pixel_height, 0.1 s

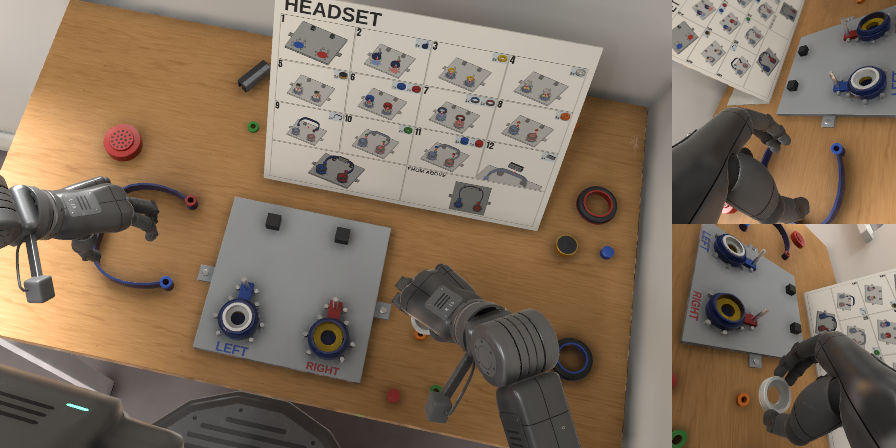R 131 1002 252, 11 99 11, -74 1 68, 35, tips 15 21 124, 23 71 125, 6 70 125, -10 42 56, -22 41 51. L -279 980 349, 0 100 0, -88 0 -47, 61, tips 15 -9 125, 24 -85 126, 6 -84 126, -10 -40 66, -21 -39 60. Base. Camera 1083, 1 93 36, 100 -1 0

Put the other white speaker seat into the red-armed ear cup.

R385320082499474501485t500510498i500496499m500496499r500500500l500500500 L120241102500500500501t500500500i500500500m500500500r500500500l500500500
